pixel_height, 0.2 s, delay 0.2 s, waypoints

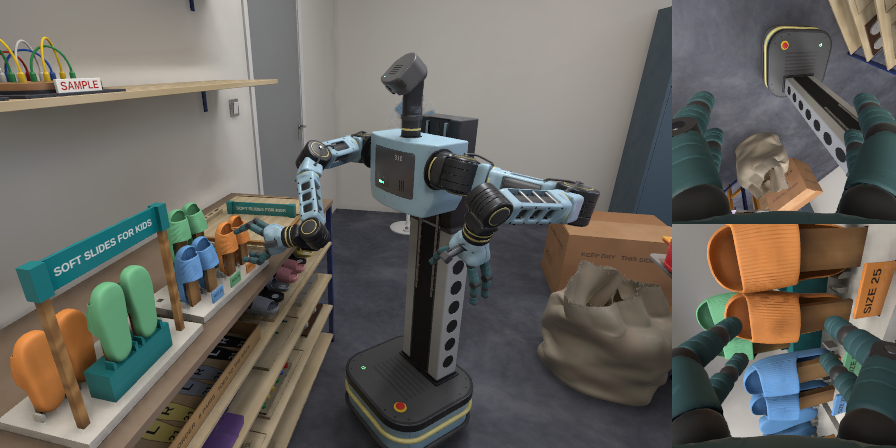R -267 466 1041, -92 25 30, 22 97 -12, 67, tips 18 -42 131, 19 41 131, -19 42 131, -19 -42 131. L 278 457 815, -7 92 38, -53 -36 77, 112, tips 19 66 131, 19 -66 131, -19 -66 131, -19 66 131. Base. Camera 594, -1 37 93, 100 2 0

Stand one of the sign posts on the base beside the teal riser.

R246242128500500499501t500500500i500500500m500500500r500500500 L457275137 B500500500
